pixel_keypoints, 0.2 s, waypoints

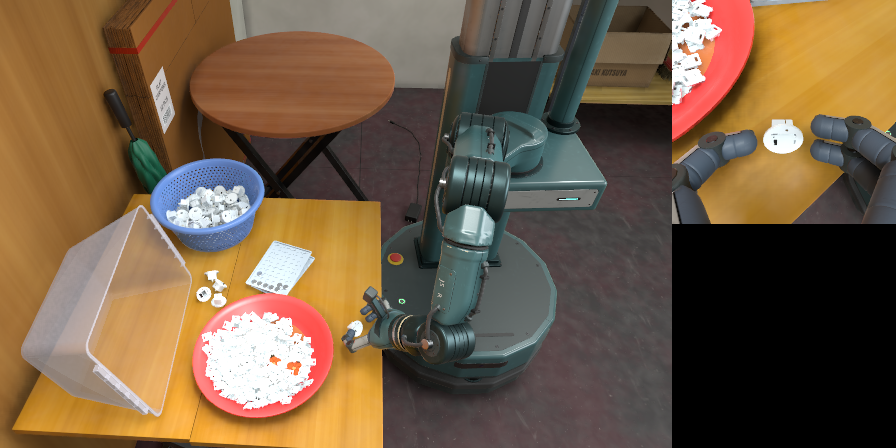R 38 186 943, -56 5 83, 64 -61 47, 33, tips 0 -24 108, 10 23 109, -10 23 109. Camera 826, -1 -71 -70

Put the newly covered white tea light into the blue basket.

R561652484512650489530632489t500500500i500500500m500499500
